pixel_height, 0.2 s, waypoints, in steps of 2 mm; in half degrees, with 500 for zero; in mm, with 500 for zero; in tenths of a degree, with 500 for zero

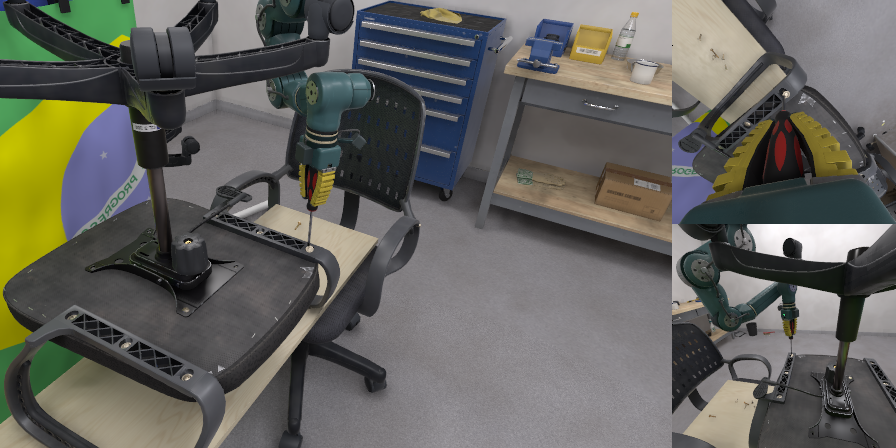R -12 528 896, -7 100 -1, 59 4 -81, 14. Base. Camera 1425, 4 55 84, 100 -7 0

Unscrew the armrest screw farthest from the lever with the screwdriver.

R312197449500558500490 B500500500
